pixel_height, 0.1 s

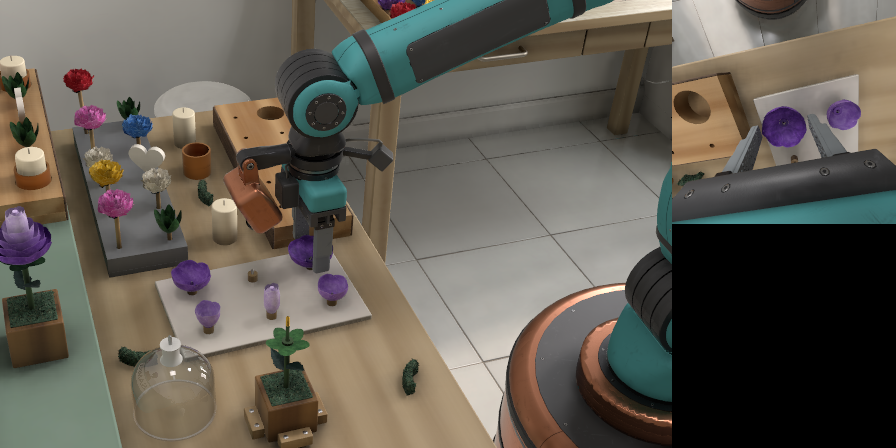R 3 791 1033, 0 100 0, 36 0 -93, 65. Camera 835, 3 59 81, 100 -5 0

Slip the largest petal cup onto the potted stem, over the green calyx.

R310245044500500501497
